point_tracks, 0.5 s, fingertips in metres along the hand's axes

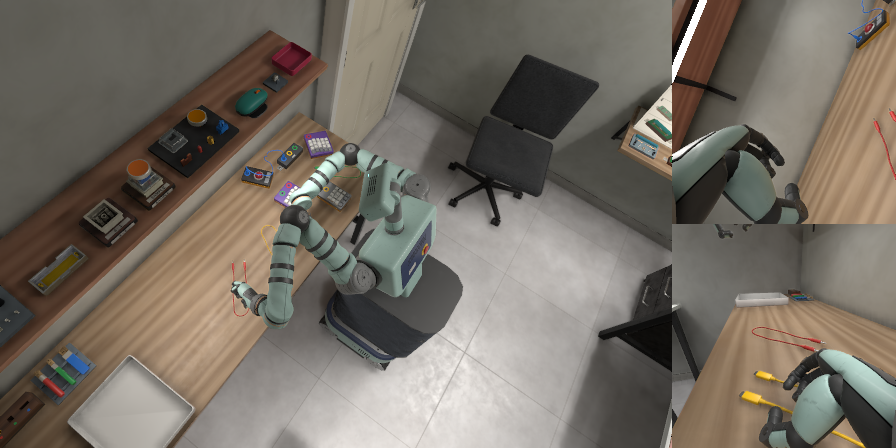R -191 103 1618, 18 92 36, -93 28 -26, 14, tips 15 21 90, 14 58 92, 5 37 63. L -310 232 1304, -55 37 75, 58 81 2, 14, tips 14 -21 90, 14 -58 91, 5 -36 62. Base. Camera 1533, 12 -46 -88
0: (279.7, 221.0, 1.575)
1: (290.6, 247.8, 1.622)
2: (282.4, 250.4, 1.613)
3 thumb: (0.015, 0.021, 0.090)
4 index: (0.014, 0.058, 0.092)
5 middle: (0.005, 0.037, 0.063)
10: (252.4, 286.5, 1.214)
11: (240.4, 300.5, 1.304)
12: (234.1, 291.7, 1.303)
13 thumb: (0.014, -0.021, 0.090)
14 index: (0.014, -0.058, 0.091)
15 middle: (0.005, -0.036, 0.062)
base: (0.000, 0.000, 0.000)

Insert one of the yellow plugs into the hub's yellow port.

0: (279.9, 221.9, 1.580)
1: (290.6, 248.7, 1.627)
2: (282.4, 251.2, 1.618)
4 index: (0.014, 0.057, 0.092)
10: (252.6, 286.4, 1.214)
11: (240.5, 300.4, 1.304)
12: (234.2, 291.7, 1.303)
